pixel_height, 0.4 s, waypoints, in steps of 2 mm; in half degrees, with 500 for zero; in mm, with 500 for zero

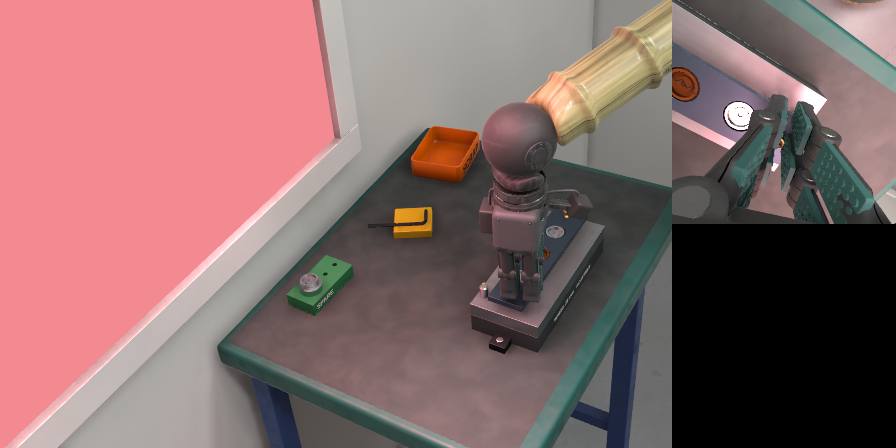R 133 855 899, 0 100 0, -33 0 -94, 8. Camera 1746, -8 62 78, 99 13 0

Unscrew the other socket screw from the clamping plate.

R517277445500401500492
